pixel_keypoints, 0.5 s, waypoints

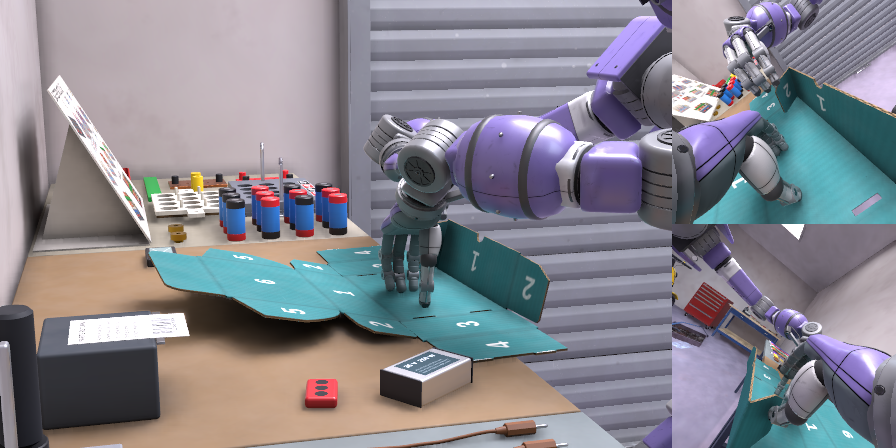R 139 -4 1410, 11 90 -43, 13 -44 -89, 51, tips 14 13 124, 21 79 126, 4 79 125, -12 80 122. L 108 86 1318, 0 98 21, 23 21 -95, 55, tips 14 -8 125, 21 -78 126, 4 -78 126, -12 -77 122. Base. Camera 1197, -1 -98 -21

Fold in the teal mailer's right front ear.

R589391496596514495607483497t501504500m500499500r500500500 L580480500586620505573601494t501488500i500502500m500502500r500500500
